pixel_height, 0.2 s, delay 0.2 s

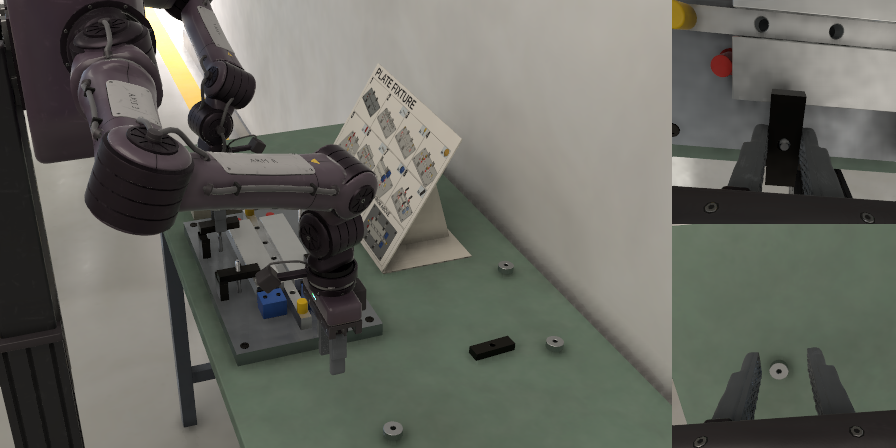R -5 796 996, 0 100 0, -34 0 94, 36. L -225 871 1499, 1 100 0, 33 0 -94, 24. Base. Camera 963, 0 50 86, 100 0 0

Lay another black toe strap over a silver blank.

R331355166 L218229074500500500476 B500500500
